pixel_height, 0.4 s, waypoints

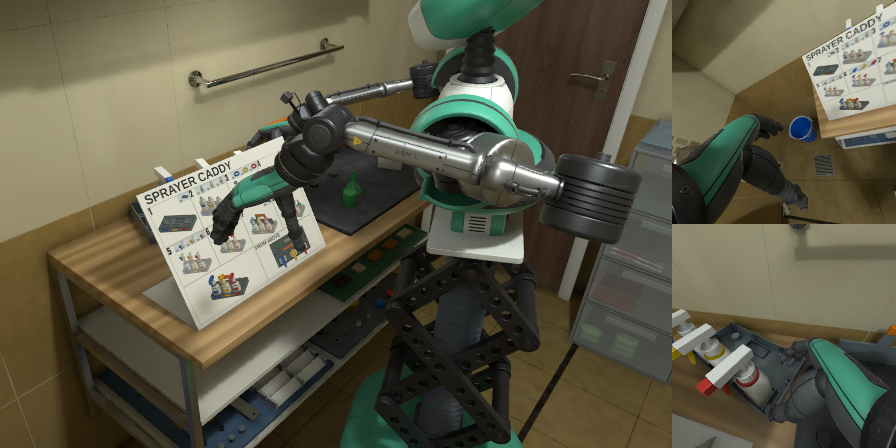R -185 658 1409, -36 79 -50, -75 7 65, 68, tips 15 5 124, 24 88 126, 6 89 125, -10 40 66, -22 39 60. L -93 462 718, 1 100 0, 96 -1 -27, 96, tips 15 12 123, 21 -106 124, 4 -106 125, -12 -107 122, -28 -104 102. Base. Camera 797, 2 52 86, 100 -4 0

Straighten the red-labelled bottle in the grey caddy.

R248180096491528509500t500500500i500500500m500500500r500500499l500500500 L262236335
